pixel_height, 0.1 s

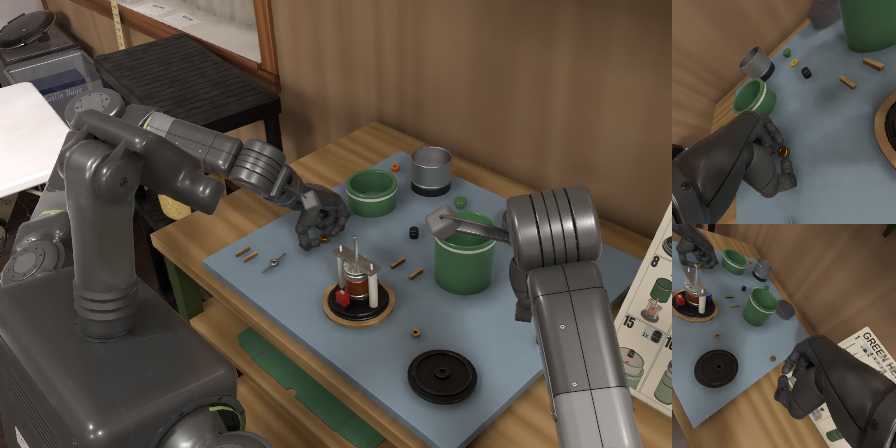R 187 561 586, -1 100 0, 33 0 94, 0, tips 18 38 107, 19 56 108, 7 44 74, -10 40 66, -21 39 60. L -64 731 954, 0 100 0, -74 0 -67, 13, tips 17 -27 106, 18 -67 108, 6 -43 74, -10 -40 66, -21 -39 60. Base. Camera 745, -4 59 81, 100 6 0

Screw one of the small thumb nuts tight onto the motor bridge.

R524307185500500500501t500500500i500500500m500500500l500500500 L324241013500500500494t501495500i500505500m500500501r500500500l500500500 B500500500
